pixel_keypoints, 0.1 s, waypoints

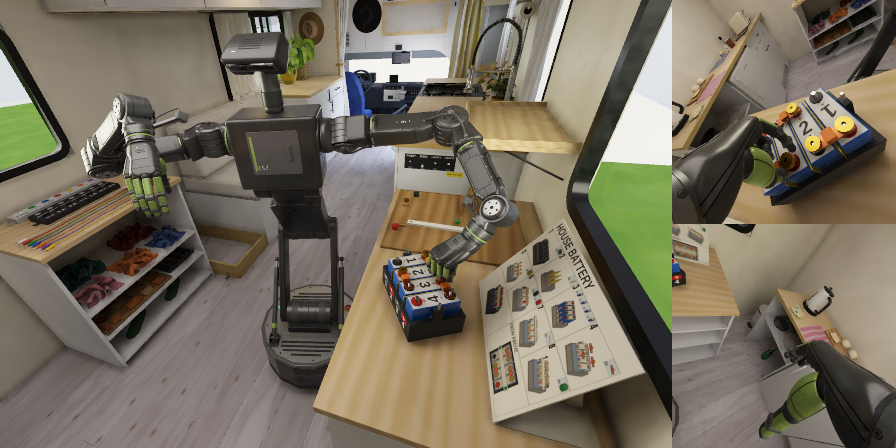R -423 -61 753, 6 83 56, 32 51 -79, 96, tips 15 -12 123, 21 106 124, 4 106 125, -13 107 122, -28 104 102. L 285 137 820, 7 82 56, 99 -14 9, 5, tips 0 -33 124, 30 -61 125, 6 -45 69, -10 -41 62, -22 -40 56. Base. Camera 726, -7 -83 -56

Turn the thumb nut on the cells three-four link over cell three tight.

R310393500332447500327479500t500500500 L610522501611573501598575499t513507500i488493500m500500499l500500500 B500500500
